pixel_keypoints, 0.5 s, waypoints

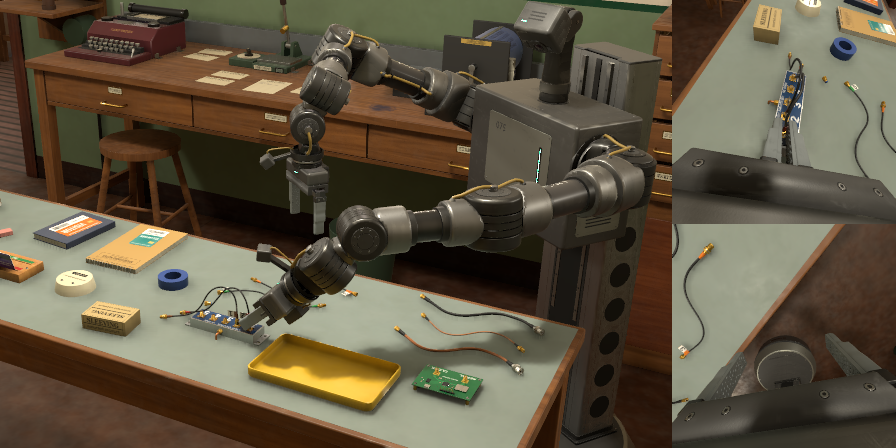R -63 -13 1951, -2 92 40, -45 -36 82, 110. L -154 172 1635, -68 49 55, 42 -35 84, 7. Camera 849, 2 -92 -40

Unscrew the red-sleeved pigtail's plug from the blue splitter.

R469411500482507500456474500 L461570537412636499414644502
